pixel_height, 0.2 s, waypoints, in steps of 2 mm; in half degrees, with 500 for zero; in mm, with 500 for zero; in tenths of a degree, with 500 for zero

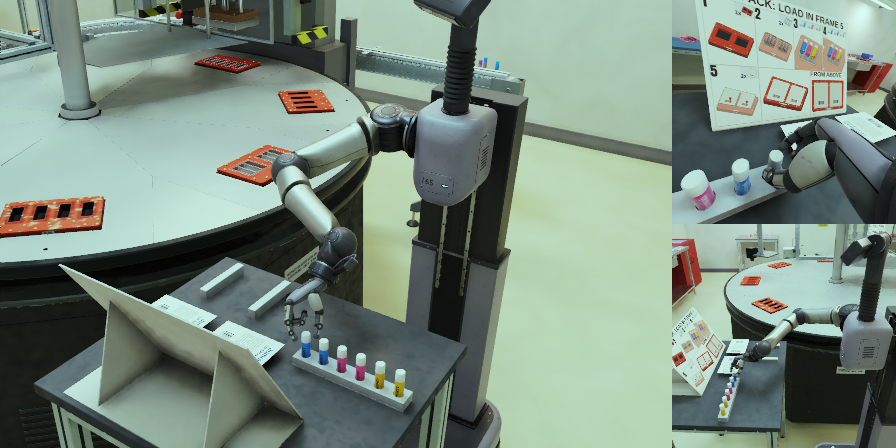R -38 841 1112, 14 79 -60, -97 0 -23, 17, tips 12 19 104, 12 61 105, 5 36 63, -9 33 56. Base. Camera 1791, 1 47 88, 100 -3 0

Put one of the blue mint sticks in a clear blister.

R304334475500500500488t500510500i501489500m500501499r500500500 B501500500
